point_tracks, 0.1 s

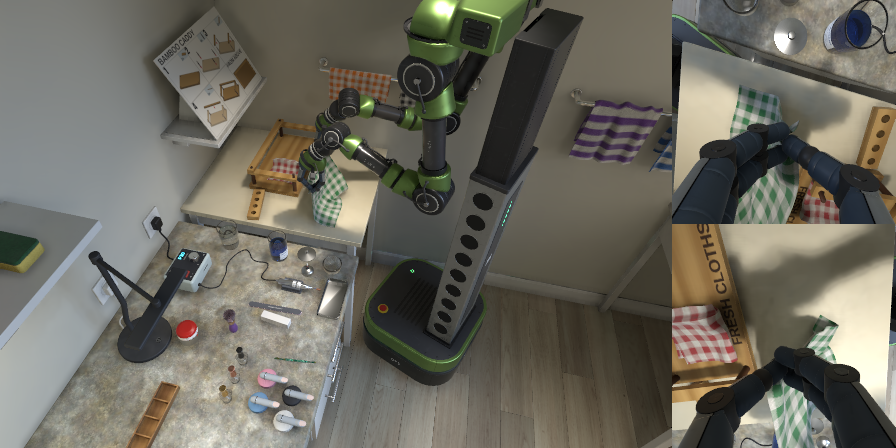R -37 -278 1685, -6 67 74, 94 28 -18, 0, tips 0 -5 146, 12 0 147, -12 6 147. L -83 -127 1544, -6 67 74, -100 -8 0, 0, tips 0 7 144, 12 -4 146, -12 -3 146. Base. Camera 1219, 0 -68 -73
0: (326.7, 122.4, 1.597)
1: (322.7, 148.5, 1.687)
2: (327.7, 149.8, 1.683)
3: (0.000, -0.005, 0.146)
4: (0.012, 0.000, 0.147)
5: (-0.012, 0.006, 0.147)
10: (311.7, 159.0, 1.456)
11: (308.1, 185.9, 1.544)
12: (313.9, 186.4, 1.544)
13: (0.000, 0.007, 0.144)
14: (0.012, -0.004, 0.146)
15: (-0.012, -0.003, 0.146)
base: (0.000, 0.000, 0.000)

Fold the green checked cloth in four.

0: (325.0, 113.0, 1.566)
1: (320.2, 139.8, 1.657)
2: (325.3, 141.3, 1.654)
3: (0.000, 0.009, 0.139)
4: (0.012, -0.010, 0.142)
5: (-0.012, -0.006, 0.142)
10: (308.9, 149.0, 1.425)
11: (304.5, 176.7, 1.514)
12: (310.4, 177.4, 1.514)
13: (0.000, -0.003, 0.140)
14: (0.012, 0.004, 0.142)
15: (-0.012, 0.006, 0.142)
